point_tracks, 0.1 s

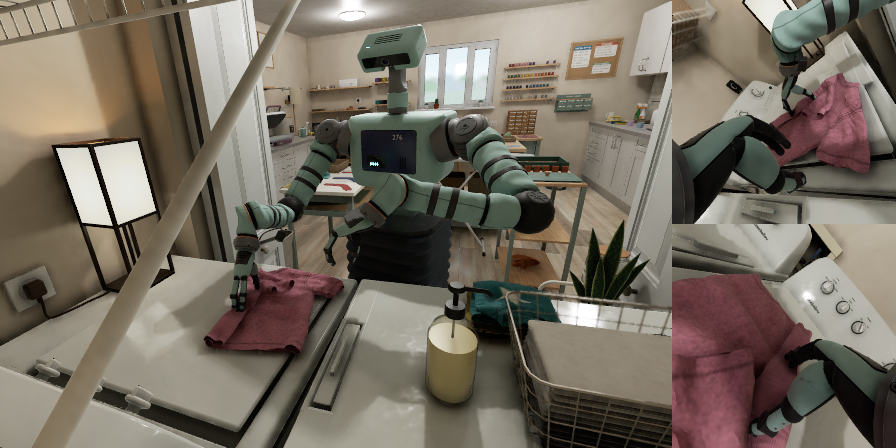R -217 180 815, 5 94 34, -18 34 -92, 81, tips 13 -8 103, 18 91 103, 3 87 106. L 15 84 778, -12 95 30, 96 3 29, 35, tips 13 -16 104, 18 -63 105, 4 -64 105. Base. Camera 470, -6 -93 -35
0: (240.8, 251.4, 0.775)
1: (256.3, 284.7, 0.862)
2: (239.0, 306.8, 0.769)
3: (0.013, -0.008, 0.103)
4: (0.018, 0.091, 0.103)
5: (0.003, 0.087, 0.106)
10: (347.8, 210.0, 0.742)
11: (352.2, 258.2, 0.786)
12: (330.2, 258.4, 0.769)
13: (0.013, -0.016, 0.104)
14: (0.018, -0.063, 0.105)
15: (0.004, -0.064, 0.105)
base: (0.000, 0.000, 0.000)

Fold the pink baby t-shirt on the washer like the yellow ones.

0: (239.7, 248.8, 0.772)
1: (255.9, 281.8, 0.860)
2: (238.6, 304.2, 0.768)
3: (0.013, -0.007, 0.103)
4: (0.018, 0.090, 0.104)
5: (0.003, 0.086, 0.106)
10: (347.7, 209.9, 0.742)
11: (352.2, 258.2, 0.786)
12: (330.1, 258.3, 0.770)
15: (0.003, -0.063, 0.106)
